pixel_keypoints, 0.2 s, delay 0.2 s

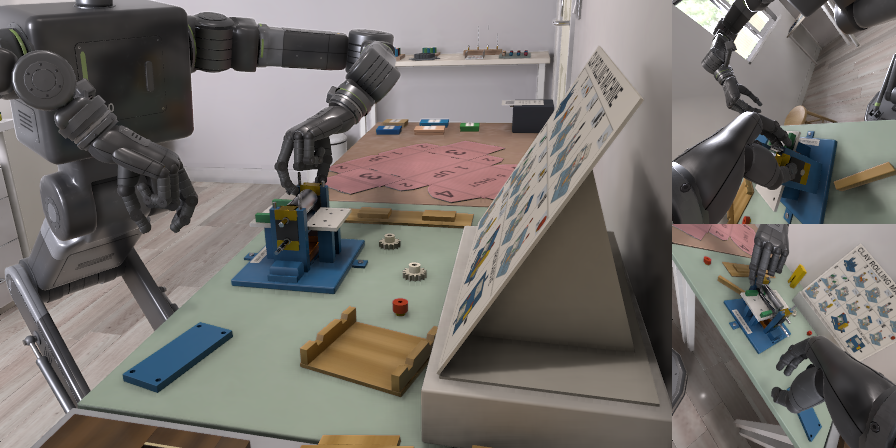R -236 -3 855, 5 94 34, 99 -10 13, 25, tips 15 27 124, 24 67 125, 6 67 125, -10 40 66, -21 39 59. L -52 -60 1036, -8 100 5, 88 5 47, 26, tips 15 -26 124, 24 -67 125, 6 -67 125, -10 -40 66, -21 -39 59. Base. Camera 402, -5 -94 -34

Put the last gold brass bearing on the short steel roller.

R311364500310498500340493500t500499500i499500500m500500500r500500500l500500500 L472335493477447492454444494t500499500i500500501m500500500r500500500l500500500 B500500500
